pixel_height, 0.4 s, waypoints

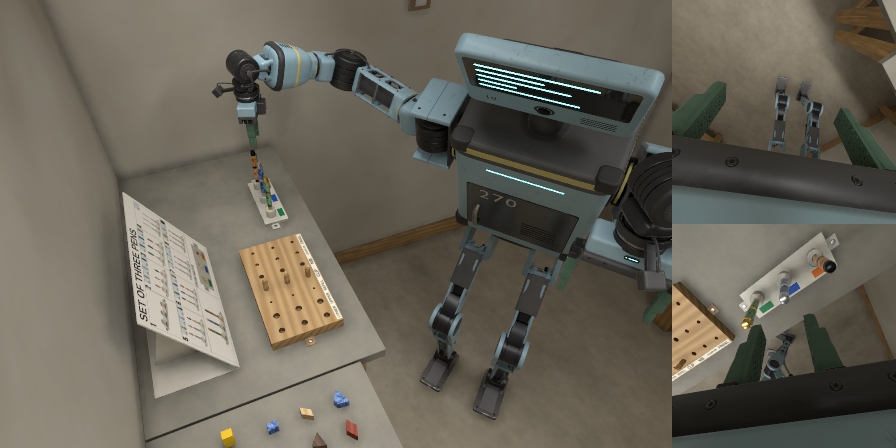R -252 734 1159, 0 100 0, 0 0 100, 40. L 395 576 444, 0 100 0, -85 0 53, 110. Base. Camera 988, -1 68 73, 100 2 0

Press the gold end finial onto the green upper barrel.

done
